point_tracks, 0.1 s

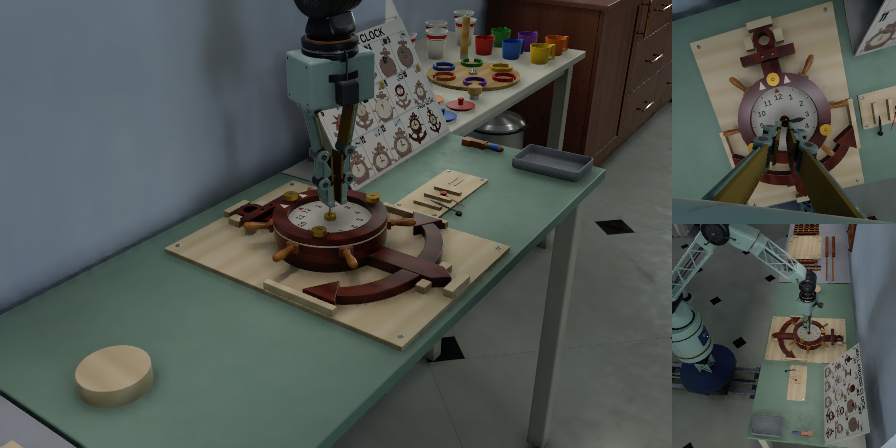R -6 -56 1287, 2 89 46, 86 -25 44, 11. Base. Camera 657, -1 -89 -46
0: (330.2, 123.5, 1.232)
1: (323.8, 192.3, 1.281)
2: (339.5, 188.1, 1.294)
base: (0.000, 0.000, 0.000)

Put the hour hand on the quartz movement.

0: (331.0, 124.8, 1.232)
1: (327.3, 192.8, 1.283)
2: (337.5, 190.0, 1.292)
